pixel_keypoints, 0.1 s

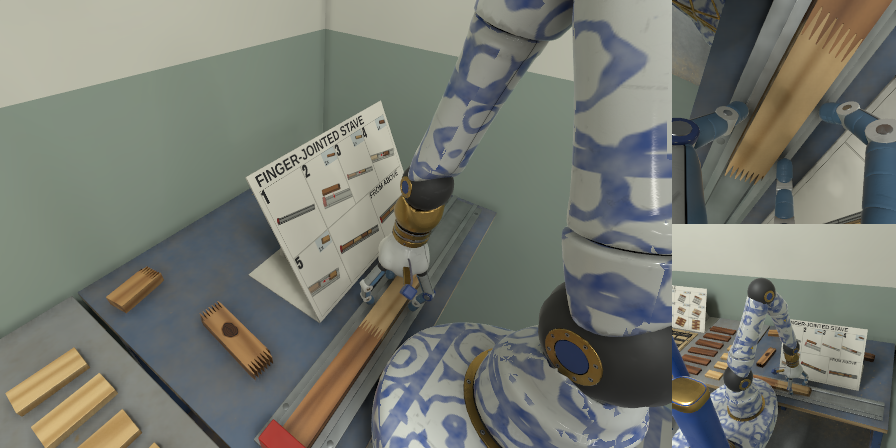R 107 131 645, -9 75 66, -81 -44 39, 75, tips 0 -46 147, 39 23 146, -39 23 146. Base. Camera 556, 5 -75 -66

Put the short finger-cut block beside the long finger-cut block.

R569531492578617491532576495t500500500i502500500m499500500 B500500500
